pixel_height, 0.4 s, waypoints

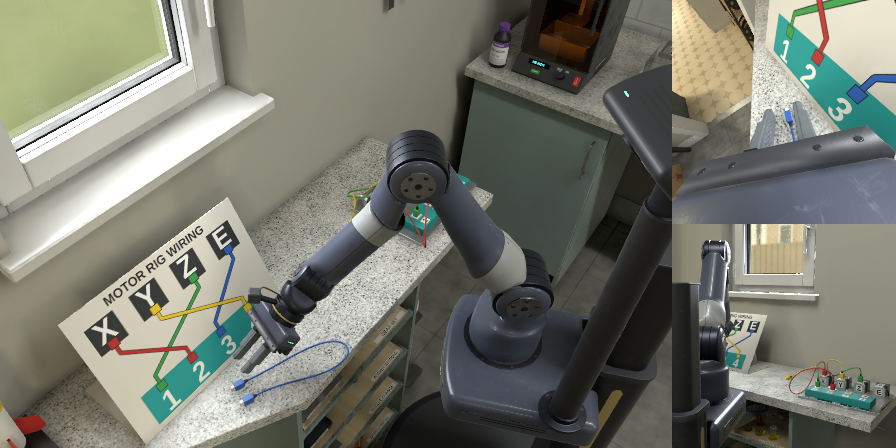R -184 1101 713, -64 66 -40, -53 0 85, 28. Base. Camera 1180, 0 71 71, 100 0 0

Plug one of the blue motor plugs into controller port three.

R242379019500499500500
